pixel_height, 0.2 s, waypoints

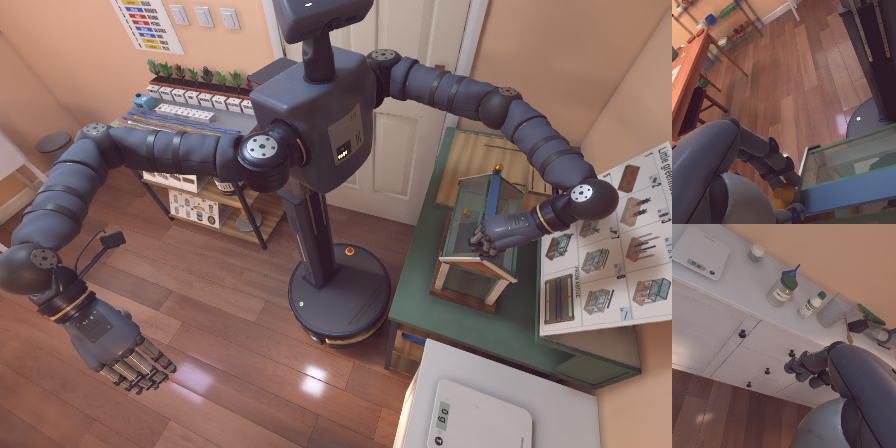R -377 555 171, 0 100 0, 77 0 -64, 96, tips 15 -12 123, 21 106 124, 4 106 125, -13 107 122, -28 104 102. L 297 629 405, -3 100 6, 99 4 -10, 14, tips 15 -32 124, 24 -59 125, 6 -63 125, -10 -42 56, -22 -42 51. Base. Camera 913, -6 79 61, 100 8 0

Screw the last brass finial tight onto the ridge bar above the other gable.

R149347358t500500500i500500500r500500500 L487245283501500499486t497488496i499503499m500509497r500499499l501500500 B500500500
